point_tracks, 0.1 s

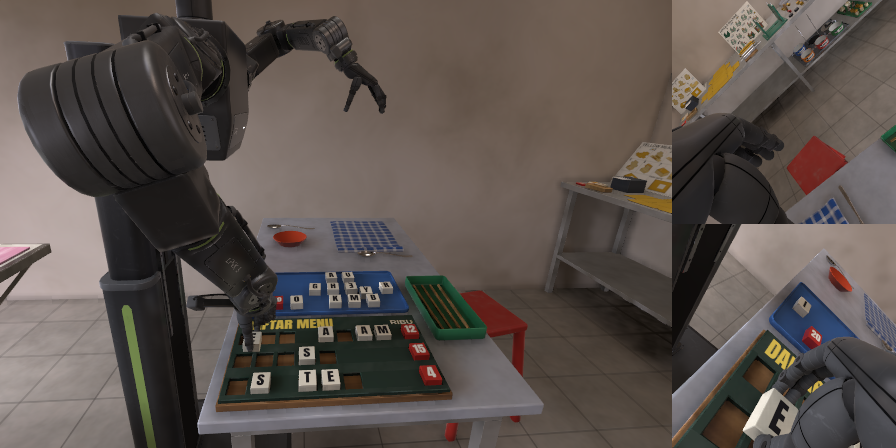R -157 210 658, -3 94 33, -9 -33 94, 31, tips 13 16 104, 20 60 105, 5 60 105, -9 34 48, -18 34 44. L 77 -314 962, -3 95 32, -99 1 -11, 81, tips 13 10 103, 18 -89 104, 3 -90 105, -11 -90 102, -24 -88 86. Base. Camera 482, 3 -95 -32
0: (247.6, 278.5, 0.619)
1: (248.9, 345.0, 0.634)
2: (252.4, 327.6, 0.682)
3: (0.013, 0.016, 0.104)
4: (0.020, 0.060, 0.105)
5: (0.005, 0.060, 0.105)
6: (-0.009, 0.034, 0.048)
7: (-0.018, 0.034, 0.044)
10: (366.1, 59.6, 0.924)
11: (345.1, 107.2, 0.957)
12: (381.5, 108.4, 0.968)
13: (0.013, 0.010, 0.103)
14: (0.018, -0.089, 0.104)
15: (0.003, -0.090, 0.105)
16: (-0.011, -0.090, 0.102)
17: (-0.024, -0.088, 0.086)
base: (0.000, 0.000, 0.000)

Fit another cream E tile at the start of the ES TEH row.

0: (234.8, 294.9, 0.571)
1: (237.1, 363.4, 0.593)
2: (240.6, 349.0, 0.627)
3: (0.014, 0.031, 0.101)
4: (0.019, 0.052, 0.103)
5: (0.005, 0.052, 0.103)
6: (-0.009, 0.035, 0.047)
10: (366.1, 59.6, 0.924)
11: (345.1, 107.3, 0.957)
12: (381.5, 108.4, 0.968)
